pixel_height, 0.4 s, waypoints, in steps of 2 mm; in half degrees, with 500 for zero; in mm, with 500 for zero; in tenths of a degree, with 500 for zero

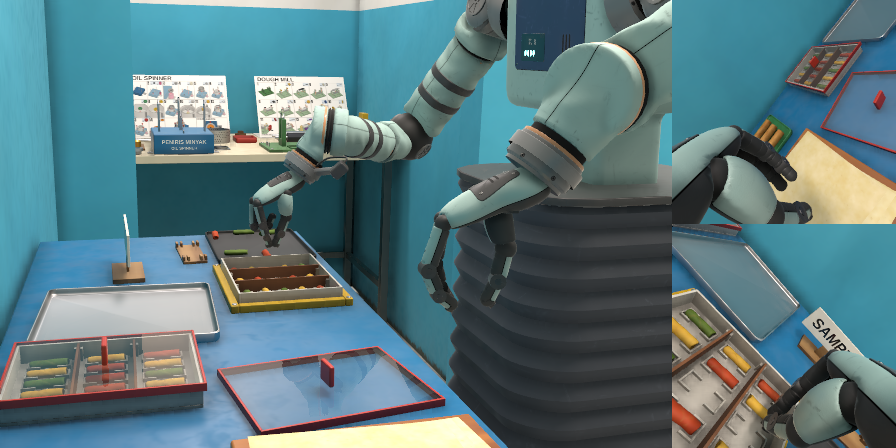R -99 304 1234, 0 100 0, -97 0 -24, 0, tips 13 33 104, 14 43 105, 5 37 61. L 118 203 646, 0 100 0, 100 0 9, 22, tips 13 -22 105, 17 -56 106, 3 -57 105. Base. Camera 1166, 0 22 98, 100 -2 0

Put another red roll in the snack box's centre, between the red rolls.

R267231430500499500508t500492500i499511500m501500500 L467293481500500500501t500500500i500500500m500500500 B500500500
